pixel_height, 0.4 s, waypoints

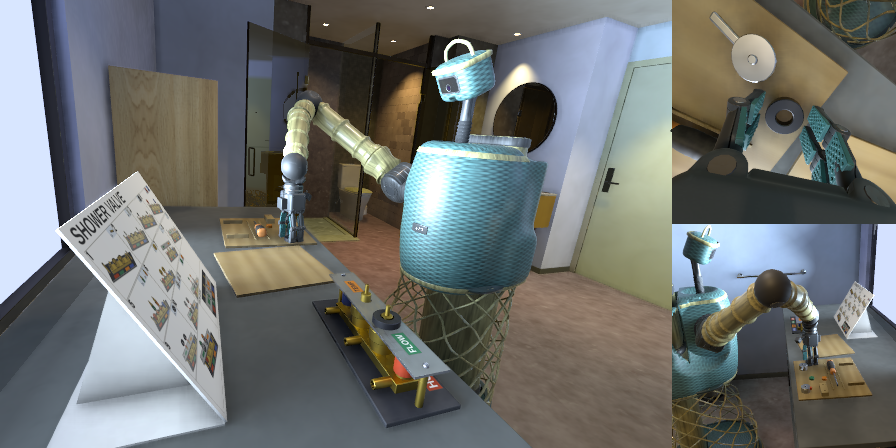R -123 335 1087, 1 100 0, 59 0 -81, 58. Base. Camera 364, 2 25 97, 100 -9 0

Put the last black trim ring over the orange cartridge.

R290234028500499500483
